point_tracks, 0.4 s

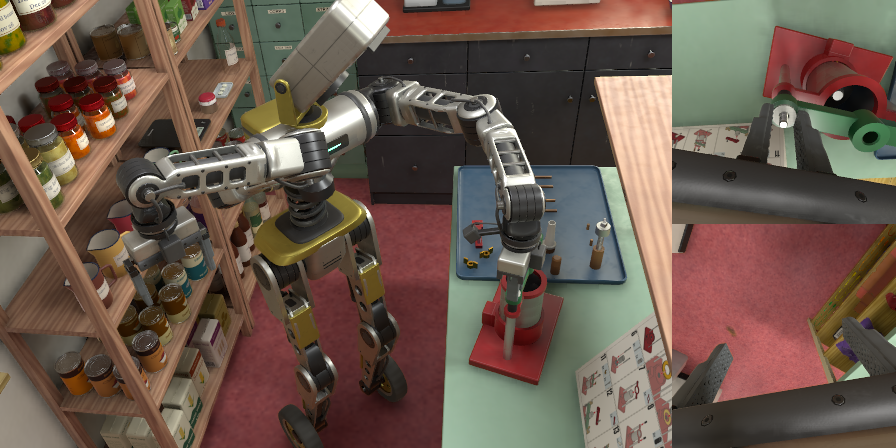R -268 95 1100, 11 75 65, 79 -46 40, 110. L 337 122 1213, 11 76 65, 44 -62 65, 22. Base. Camera 2031, -11 -75 -65
0: (157.4, 226.1, 1.022)
1: (143.3, 297.9, 1.075)
2: (211.0, 260.0, 1.126)
10: (518.4, 241.0, 1.135)
11: (516.8, 280.4, 1.226)
12: (510.9, 295.7, 1.199)
base: (0.000, 0.000, 0.000)

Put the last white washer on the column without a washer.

0: (157.3, 226.0, 1.022)
1: (142.8, 297.7, 1.075)
2: (210.7, 260.0, 1.126)
10: (518.4, 241.4, 1.136)
11: (517.8, 278.1, 1.232)
12: (509.8, 298.9, 1.195)
